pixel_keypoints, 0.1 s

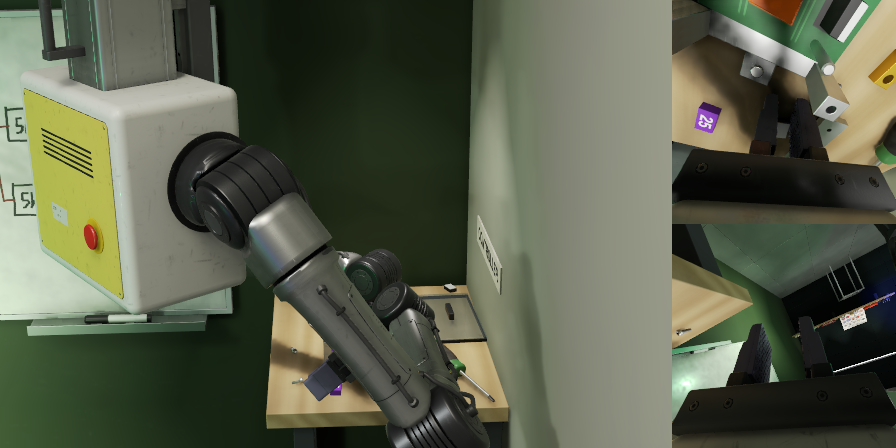R -26 248 1667, -74 65 17, -15 8 -98, 31. L 65 247 1842, 1 94 35, 96 -11 25, 15. Base. Camera 884, -2 -94 -34

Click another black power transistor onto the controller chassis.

R537641499489701511484718519 L535600499542696496527699497 B500500500
